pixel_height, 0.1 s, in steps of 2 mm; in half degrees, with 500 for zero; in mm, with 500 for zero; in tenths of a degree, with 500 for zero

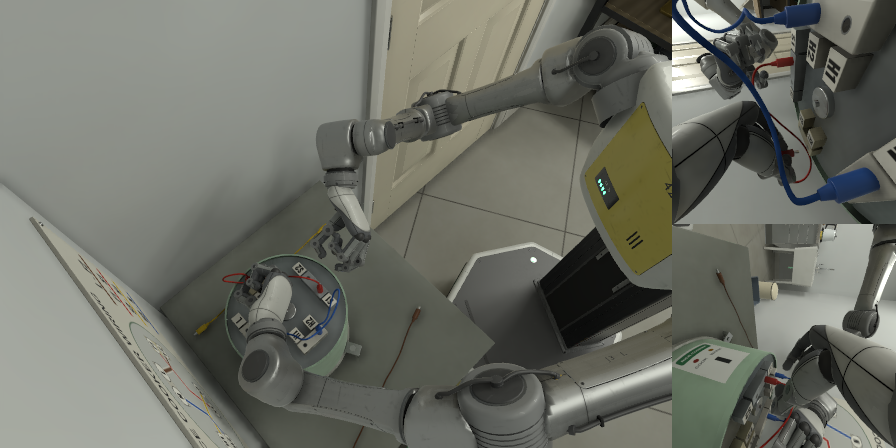R -32 872 350, -54 54 -64, 76 0 -65, 13, tips 16 30 122, 18 71 124, 6 47 80, -11 44 71. L -186 874 317, -68 49 54, -60 5 -80, 0, tips 18 -38 122, 19 -61 124, 7 -48 72, -11 -45 64. Base. Camera 1820, -2 90 45, 100 2 0

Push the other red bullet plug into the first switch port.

R328262474500500500499t500500499i500500500m500500500r500500500 L248279471500500500500t500496499i501503499m500500500r500500500 B500500500
